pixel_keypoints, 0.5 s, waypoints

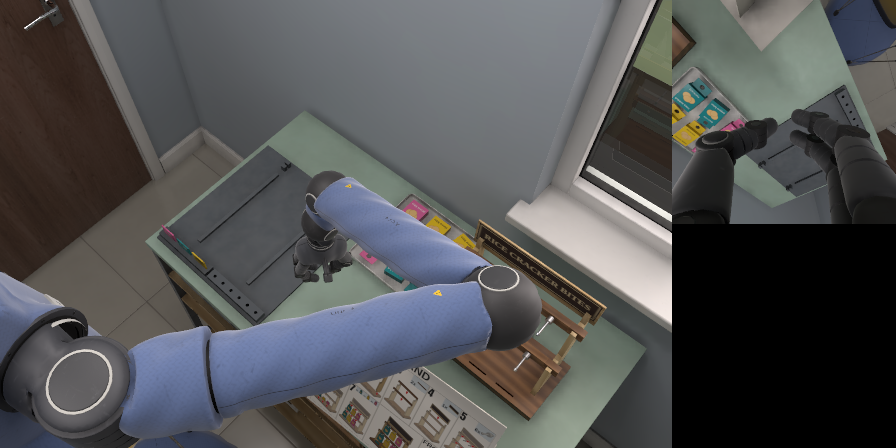R -33 107 1575, -1 42 91, -99 12 -6, 16, tips 0 -20 177, 15 19 178, -15 19 179. Base. Camera 1620, -4 -53 -85

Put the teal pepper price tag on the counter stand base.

R414514556426535555410545552t500500500i500500500m500500500 B500500500
